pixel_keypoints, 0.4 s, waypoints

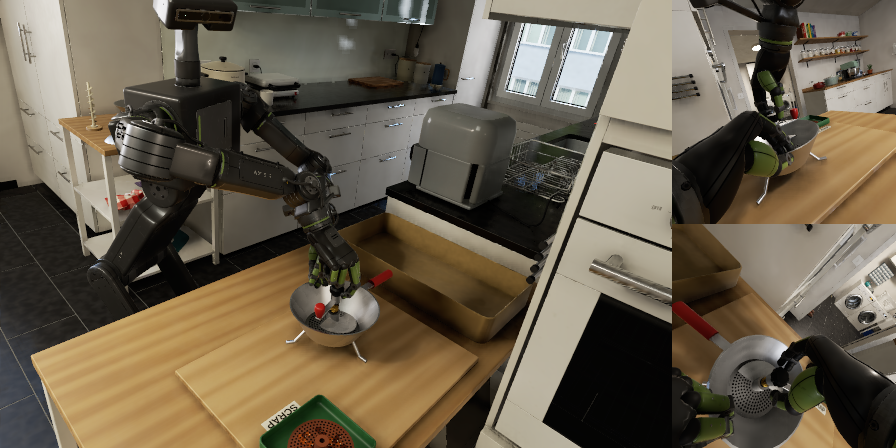R 0 134 959, -12 89 45, 82 34 -46, 38, tips 14 20 124, 24 74 126, 7 73 125, -10 41 65, -22 40 57. L -52 136 1052, -25 92 -31, -48 16 86, 0, tips 16 -41 124, 24 -55 125, 6 -52 125, -10 -43 56, -22 -42 50. Base. Camera 1527, 10 -89 -45

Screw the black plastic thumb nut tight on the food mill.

R506520500484590484513593517t500500500i500500500m499500500r500499501l500500502 L490514500474584503480584497t502482493i499505497m499514492r500501500l501500500 B500500500
